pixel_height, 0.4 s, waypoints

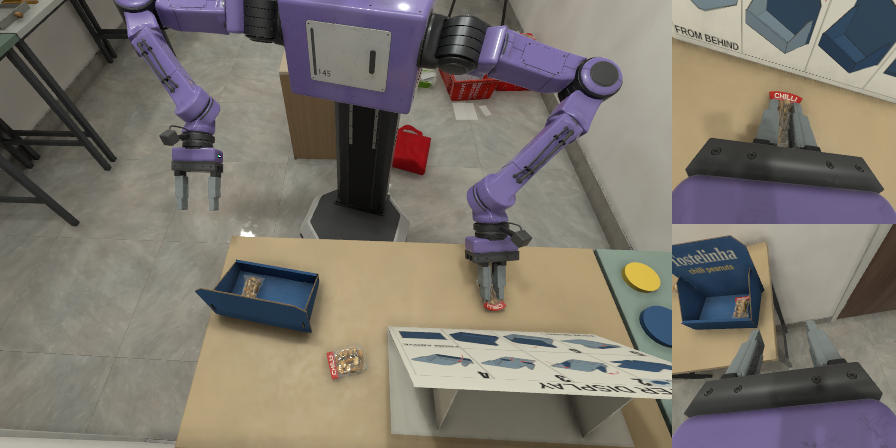R -321 586 451, -4 62 -79, -100 0 5, 60. L 319 694 283, 5 65 -75, -100 0 -6, 18. Base. Camera 715, -2 83 56, 100 3 0

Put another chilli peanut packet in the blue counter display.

L494285054500500500499 B500500500
